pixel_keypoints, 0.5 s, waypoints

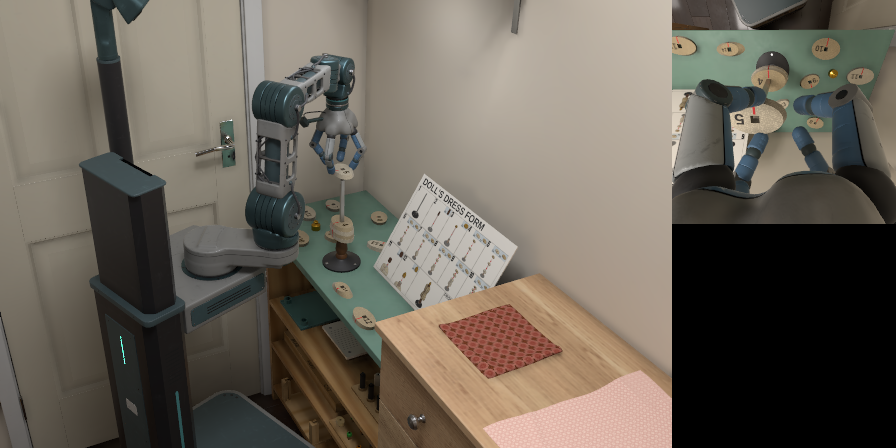R 2 -168 2271, -1 86 51, 33 -48 82, 52, tips 0 -42 157, 29 0 153, 0 29 153, -44 0 157. Base. Camera 1300, 0 -86 -50

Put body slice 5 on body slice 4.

R498393526496459524502447519t500510498i499500499m500499499r516500496 B500500500
